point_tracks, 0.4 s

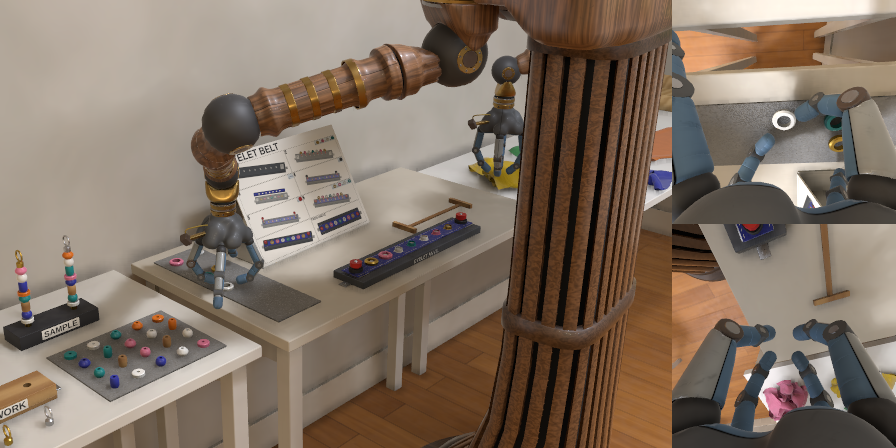R 470 -164 2533, -1 93 38, 25 -36 90, 42, tips 0 -31 179, 31 1 179, 0 31 179, -31 0 179. L -263 141 2102, -1 93 37, -100 -1 1, 47, tips 0 33 163, 146 0 157, 0 -33 163, -143 0 160. Base. Camera 942, 1 -93 -38
0: (500.8, 126.2, 2.488)
1: (496.6, 169.6, 2.506)
2: (498.4, 163.1, 2.561)
3: (0.000, -0.031, 0.179)
4: (0.031, 0.001, 0.179)
5: (0.000, 0.031, 0.179)
6: (-0.031, 0.000, 0.179)
10: (223.4, 235.5, 2.057)
11: (211.5, 281.5, 2.102)
12: (239.2, 281.8, 2.101)
13: (0.000, 0.033, 0.163)
14: (0.146, 0.000, 0.157)
15: (0.000, -0.033, 0.163)
16: (-0.143, 0.000, 0.160)
base: (0.000, 0.000, 0.000)

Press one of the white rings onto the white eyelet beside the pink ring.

0: (500.9, 126.2, 2.488)
1: (496.7, 169.6, 2.506)
2: (498.5, 163.1, 2.561)
3: (0.000, -0.030, 0.178)
6: (-0.030, 0.000, 0.179)
10: (223.7, 240.7, 2.062)
11: (213.6, 286.4, 2.107)
12: (237.6, 286.8, 2.106)
13: (0.000, 0.029, 0.163)
14: (0.147, 0.000, 0.157)
15: (0.000, -0.028, 0.163)
16: (-0.146, 0.000, 0.157)
